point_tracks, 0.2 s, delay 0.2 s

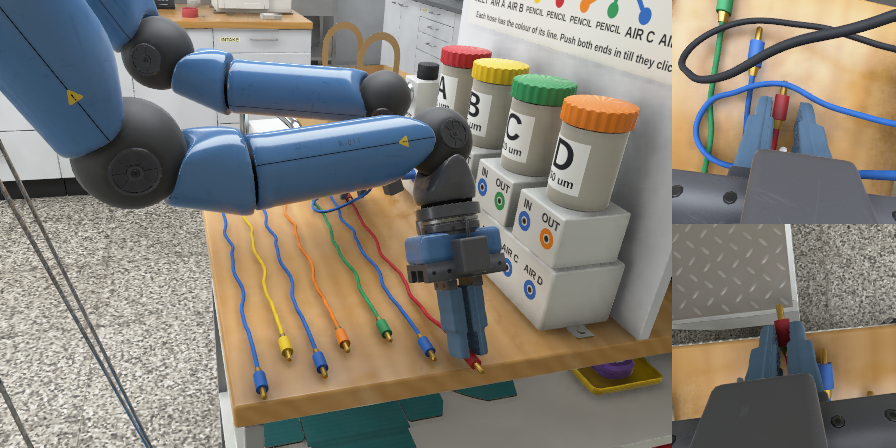R 142 130 608, 13 99 -5, -94 11 -31, 11. L 28 -61 971, -18 51 84, 96 -8 25, 21. Base. Camera 415, 5 -89 -46
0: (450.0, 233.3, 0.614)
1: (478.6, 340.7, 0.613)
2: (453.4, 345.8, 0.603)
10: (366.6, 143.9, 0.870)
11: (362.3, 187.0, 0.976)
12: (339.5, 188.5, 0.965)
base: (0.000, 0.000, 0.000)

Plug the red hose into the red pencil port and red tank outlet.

0: (450.0, 233.3, 0.614)
1: (474.2, 341.5, 0.611)
2: (457.9, 344.8, 0.605)
10: (365.9, 150.5, 0.874)
11: (361.8, 192.7, 0.980)
12: (339.2, 194.3, 0.970)
